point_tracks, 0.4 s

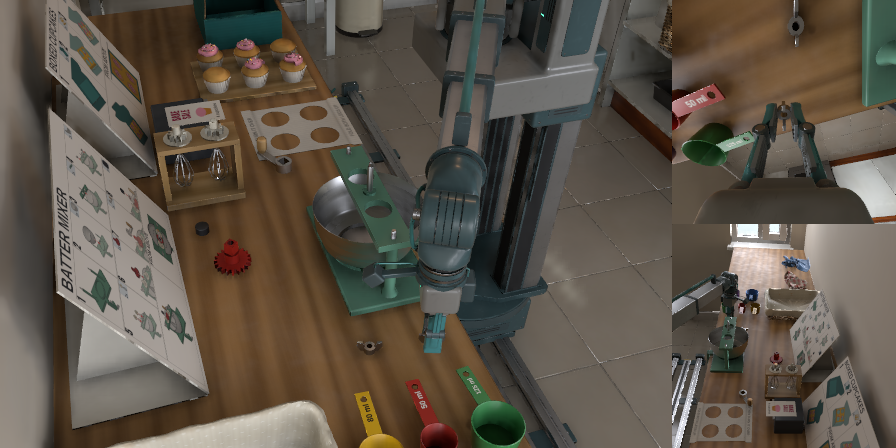R 142 166 1075, -1 76 65, 4 -65 76, 17. Base. Camera 885, 1 -76 -65
0: (439.4, 277.8, 0.996)
1: (431.9, 345.2, 1.061)
2: (430.4, 326.0, 1.089)
base: (0.000, 0.000, 0.000)

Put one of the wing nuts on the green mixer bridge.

0: (420.4, 195.8, 0.990)
1: (416.8, 266.6, 1.058)
2: (410.5, 253.6, 1.079)
